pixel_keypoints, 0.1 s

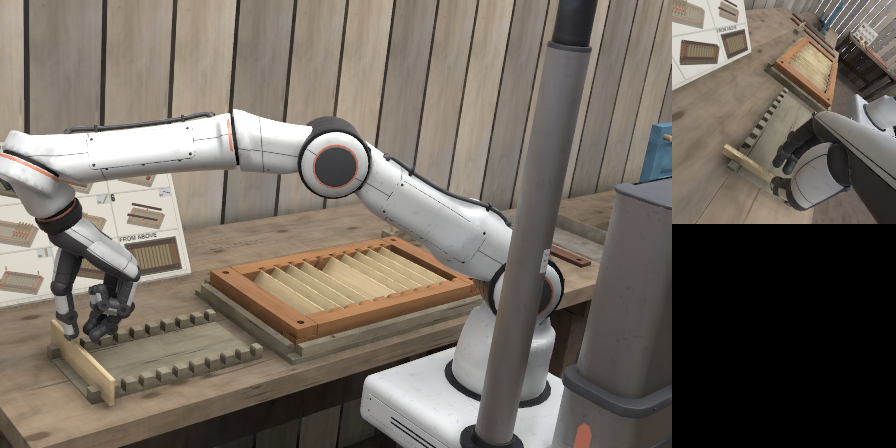R -390 160 1351, -24 95 22, 74 3 67, 13, tips 22 49 176, 34 84 178, 9 83 178, -14 57 94, -30 55 85. Base. Camera 725, 11 -94 -33

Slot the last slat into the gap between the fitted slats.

R261554502237662501258660504t500500500i500500500m500500500r500500500l501500499 B500500500
